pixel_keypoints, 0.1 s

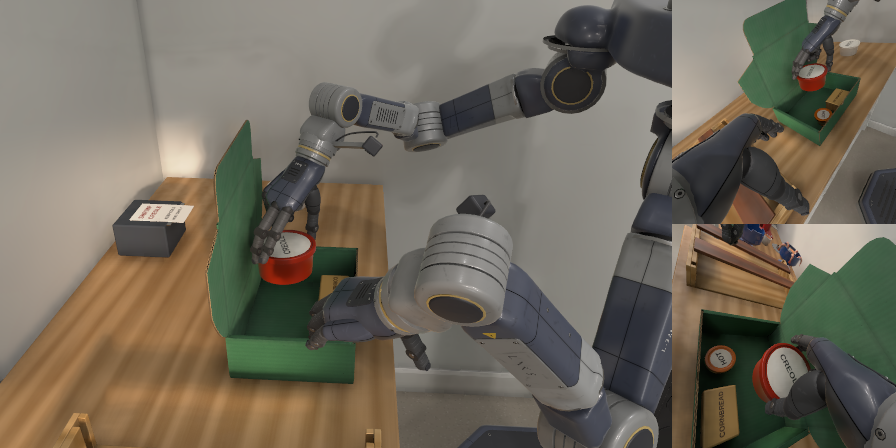R -66 30 897, -1 87 49, -65 36 -67, 96, tips 16 13 127, 24 130 110, 3 127 121, -9 33 68, -19 34 61. L 45 136 619, 17 68 71, 84 27 -46, 96, tips 15 12 123, 21 -106 124, 4 -106 125, -13 -107 122, -28 -104 102. Base. Camera 608, 2 -88 -48

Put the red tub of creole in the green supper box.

R454448455478530455432569459t499515499i500500500m501486505r500500499l501500500 L524579500 B500500500
